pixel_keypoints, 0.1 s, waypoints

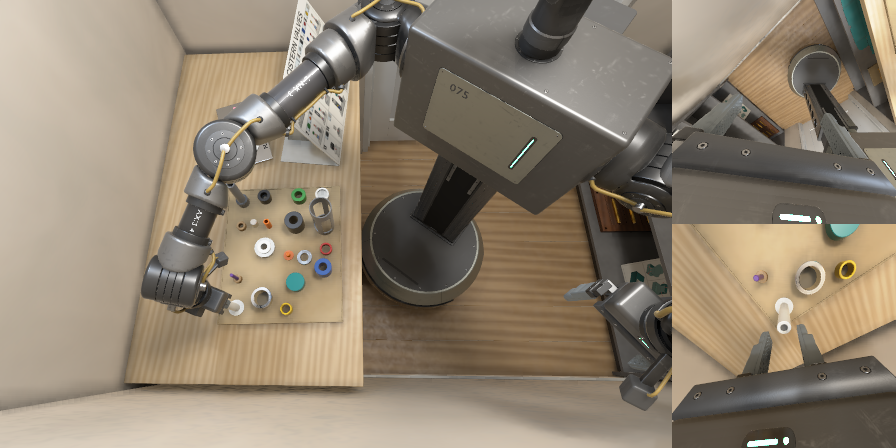R -287 185 888, 5 33 94, 93 33 -16, 36. L 395 151 535, 12 25 96, -61 -75 26, 110. Base. Camera 1045, -5 -33 -94

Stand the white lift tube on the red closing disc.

R363602511373607509393619509 L829655501732600500803707501 B500500501
